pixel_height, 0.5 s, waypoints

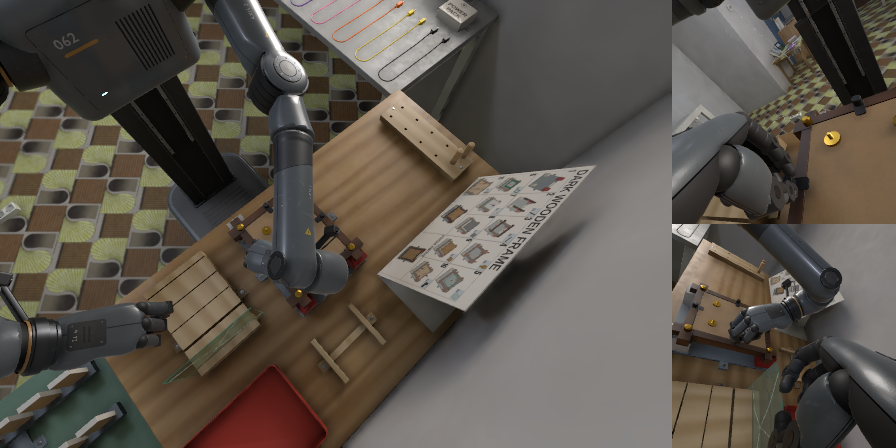R -285 558 23, 1 100 0, 97 -1 23, 9, tips 17 28 108, 25 64 109, 6 44 75, -13 40 66. L -126 712 169, -16 98 7, 93 18 -31, 1, tips 17 -39 123, 25 -59 125, 6 -55 124, -14 -43 56. Base. Camera 805, 4 94 34, 100 -4 0

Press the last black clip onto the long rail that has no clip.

R147323247500500500499t500500500i500500500m500500500r500500500 L265258092500500500499t503485494i499513495m500503499r500500500 B499500500
